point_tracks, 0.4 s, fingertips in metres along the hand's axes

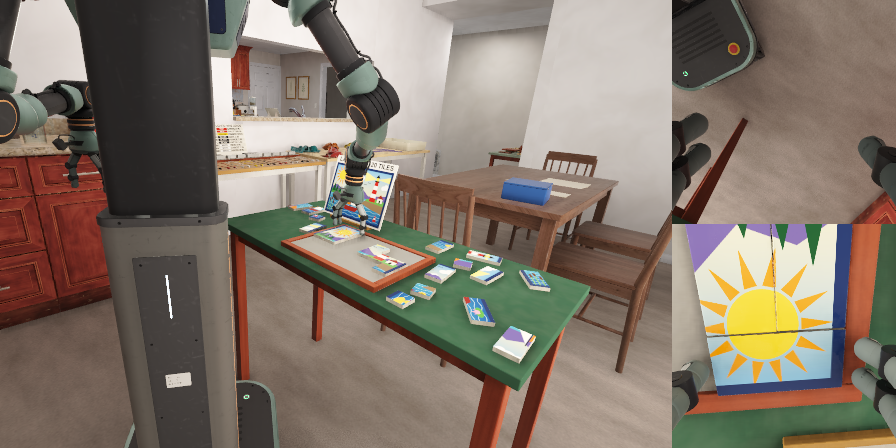R 45 5 1200, -9 93 35, -70 -31 65, 100, tips 0 -61 145, 12 56 147, -12 56 147. L -675 -109 965, -5 95 32, -97 -13 22, 103, tips 0 61 145, 12 -59 147, -12 -59 147. Base. Camera 422, 5 -95 -32
0: (351.8, 190.9, 1.158)
1: (360.9, 230.2, 1.162)
2: (335.8, 219.1, 1.239)
3 thumb: (0.000, -0.061, 0.145)
4 index: (0.012, 0.056, 0.147)
5 middle: (-0.012, 0.056, 0.147)
10: (83.5, 139.5, 0.927)
11: (73.5, 181.6, 0.979)
12: (109.6, 186.1, 0.952)
13 thumb: (0.000, 0.061, 0.145)
14 index: (0.012, -0.059, 0.147)
15 middle: (-0.012, -0.059, 0.147)
base: (0.000, 0.000, 0.000)

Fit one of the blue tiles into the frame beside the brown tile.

0: (350.8, 184.4, 1.155)
1: (362.0, 223.5, 1.153)
2: (335.8, 214.3, 1.234)
4 index: (0.012, 0.059, 0.147)
5 middle: (-0.012, 0.060, 0.147)
10: (83.5, 139.5, 0.927)
11: (73.4, 181.6, 0.979)
12: (109.6, 186.1, 0.951)
14 index: (0.012, -0.060, 0.147)
15 middle: (-0.012, -0.060, 0.147)
